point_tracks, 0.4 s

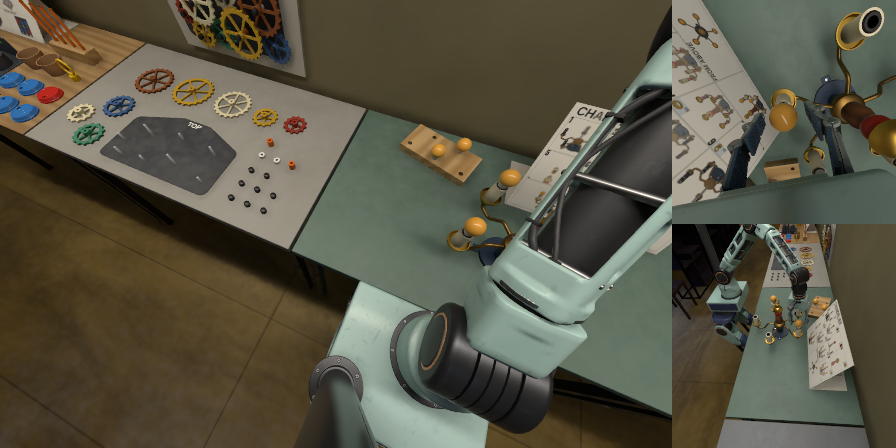R 606 -51 586, 0 44 90, -60 72 -35, 70. Base. Camera 683, 0 -44 -90
0: (648.2, 169.2, 0.478)
1: (594.8, 188.5, 0.602)
2: (585.8, 214.8, 0.570)
base: (0.000, 0.000, 0.000)

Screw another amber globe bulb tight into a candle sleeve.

0: (647.9, 169.2, 0.478)
1: (578.3, 185.6, 0.605)
2: (602.7, 217.9, 0.567)
